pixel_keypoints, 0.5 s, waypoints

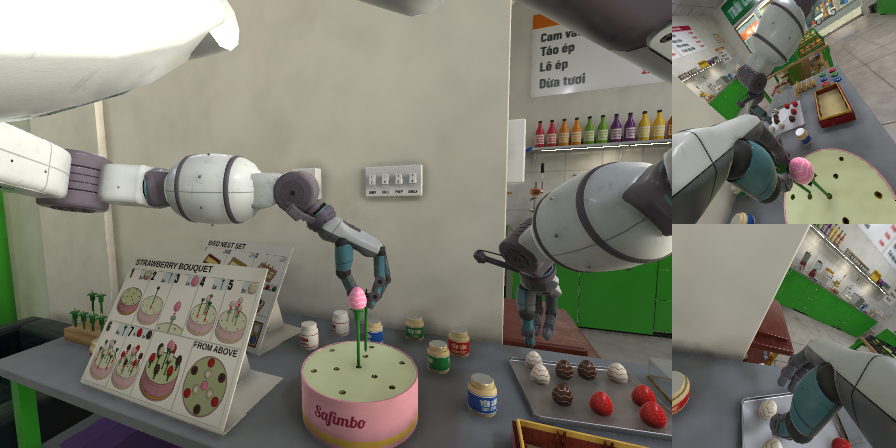R 455 251 742, 2 99 10, 77 -8 63, 45, tips 21 25 153, 34 90 155, 9 91 155. L 55 148 651, 7 99 9, -100 8 -1, 0, tips 22 -49 152, 34 -70 154, 9 -70 154. Base. Camera 417, -2 -100 -9

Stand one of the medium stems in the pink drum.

R699586500690669497703655503t500500500i500501500 L521529491521616504528616503t502485494i498509497m499507497 B500500500
